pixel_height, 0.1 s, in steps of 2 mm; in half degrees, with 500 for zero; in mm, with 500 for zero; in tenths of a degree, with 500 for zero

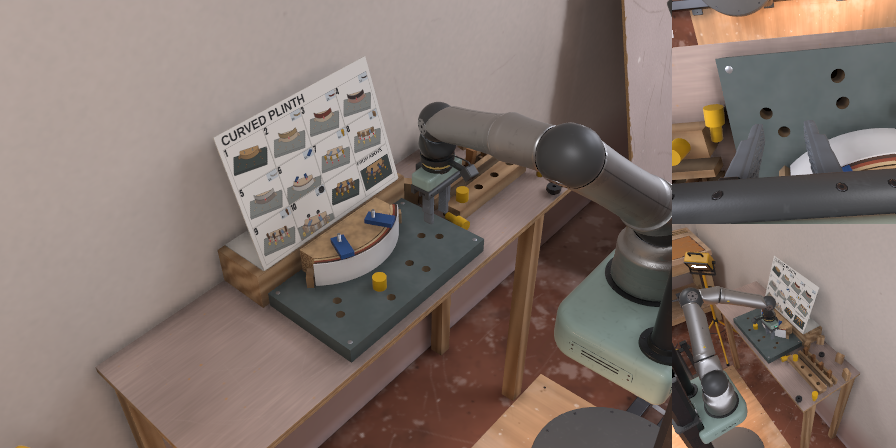R 143 982 1244, 0 100 0, -70 -1 -71, 38. Base. Camera 1958, -5 63 78, 100 7 0

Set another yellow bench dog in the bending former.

R454197488501500500500 B500500500
